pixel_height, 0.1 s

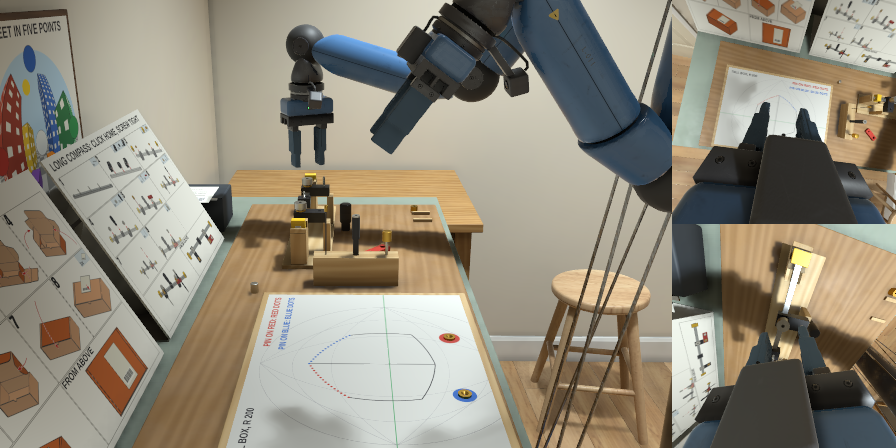R -59 321 1351, 0 100 0, 92 0 40, 40. L 56 155 774, -59 81 2, 3 0 100, 40. Base. Camera 475, 0 32 95, 100 1 0

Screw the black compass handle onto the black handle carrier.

R307157157500471500500 B500500500
